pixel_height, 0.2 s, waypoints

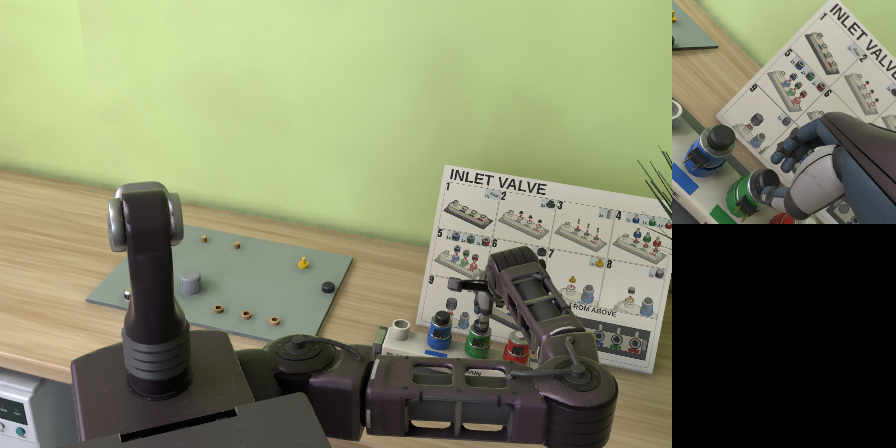R 279 757 1005, -2 100 10, 15 -9 98, 22, tips 13 21 104, 21 56 106, 6 56 105, -8 34 54, -18 34 48. Base. Camera 877, 2 51 86, 100 -5 0

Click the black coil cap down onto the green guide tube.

R482314120500500500510t500496500i499506500m499506500r500500502l500500500 B500500500
